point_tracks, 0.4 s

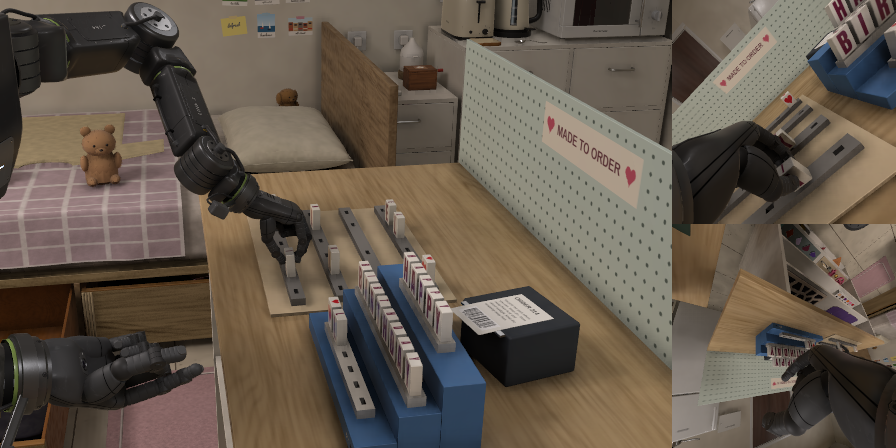R -133 121 754, 96 -27 2, 9 39 92, 29, tips 12 11 104, 12 68 105, 5 37 62, -9 34 56, -18 33 50. L -72 51 1384, 18 90 41, -97 24 -9, 10, tips 12 -26 104, 20 -48 105, 5 -49 105, -8 -33 54, -18 -33 49. Base. Camera 627, 1 -92 -38
0: (47.1, 401.8, 0.751)
1: (173.8, 356.0, 0.731)
2: (188.0, 369.7, 0.776)
3: (0.012, 0.011, 0.104)
4: (0.012, 0.068, 0.105)
5: (0.005, 0.037, 0.062)
6: (-0.009, 0.034, 0.056)
7: (-0.018, 0.033, 0.050)
10: (273.8, 186.0, 1.335)
11: (280.4, 257.0, 1.382)
12: (298.8, 252.5, 1.385)
13: (0.012, -0.026, 0.104)
14: (0.020, -0.048, 0.105)
15: (0.005, -0.049, 0.105)
16: (-0.008, -0.033, 0.054)
17: (-0.018, -0.033, 0.049)
base: (0.000, 0.000, 0.000)

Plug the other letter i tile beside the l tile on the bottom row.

0: (47.1, 401.6, 0.751)
1: (173.8, 355.9, 0.731)
2: (188.0, 369.5, 0.776)
4: (0.013, 0.068, 0.105)
6: (-0.009, 0.034, 0.055)
10: (274.5, 159.4, 1.308)
11: (284.0, 232.0, 1.356)
12: (296.5, 229.0, 1.358)
13: (0.014, -0.037, 0.101)
14: (0.019, -0.042, 0.103)
15: (0.005, -0.044, 0.103)
16: (-0.008, -0.033, 0.051)
17: (-0.018, -0.033, 0.046)
